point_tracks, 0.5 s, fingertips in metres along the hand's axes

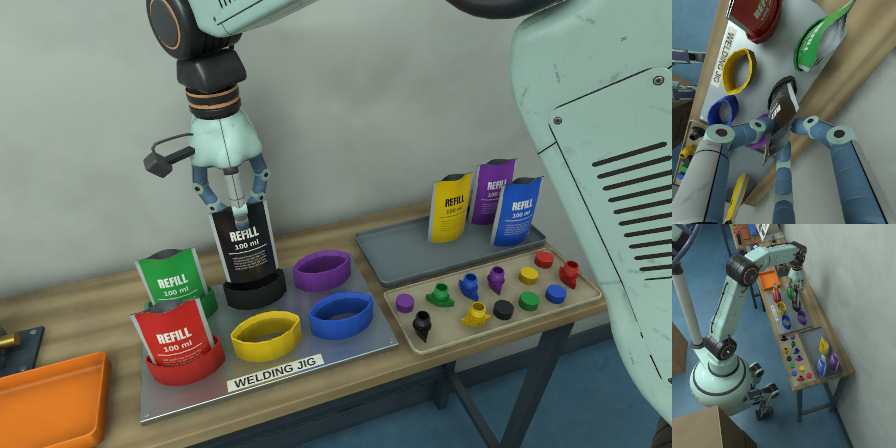R -134 -16 606, 5 80 60, -31 -56 77, 22, tips 0 -21 146, 15 8 146, -16 8 146. Camera 523, -4 -79 -61
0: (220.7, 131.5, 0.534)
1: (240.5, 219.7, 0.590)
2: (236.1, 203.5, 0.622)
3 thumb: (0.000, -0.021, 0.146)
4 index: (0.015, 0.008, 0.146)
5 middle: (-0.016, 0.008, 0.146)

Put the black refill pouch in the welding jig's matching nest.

0: (225.5, 140.6, 0.541)
1: (242.0, 223.7, 0.603)
2: (239.7, 212.8, 0.624)
3 thumb: (0.000, -0.016, 0.144)
4 index: (0.015, 0.005, 0.145)
5 middle: (-0.015, 0.005, 0.145)
